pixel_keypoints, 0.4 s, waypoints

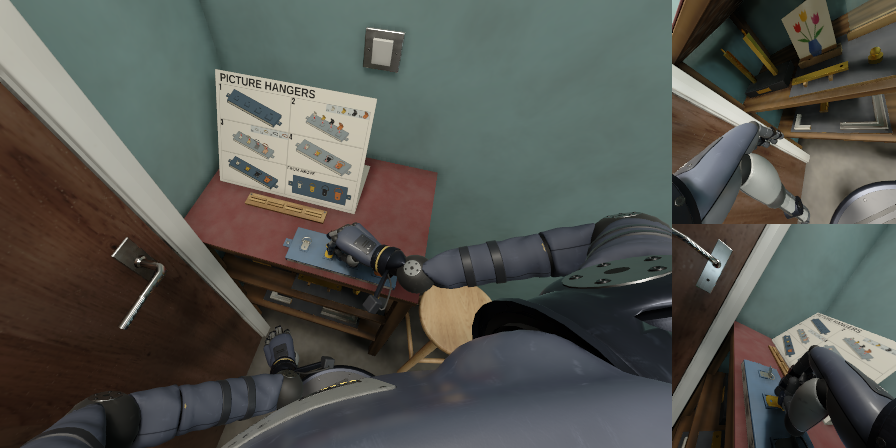R -12 63 701, -47 20 86, -61 -77 -15, 0, tips 21 44 81, 18 44 123, 6 44 74, -10 40 66, -22 38 60. L -130 365 829, 0 54 84, 37 78 -50, 96, tips 15 12 123, 21 -106 124, 4 -106 125, -13 -107 122, -28 -104 102. Base. Head -21 57. Camera 1536, 0 -54 -84

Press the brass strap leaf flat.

R522517460t499500500i499502501m500500500r500500500l500501500 L448677499 B500500500 E500500
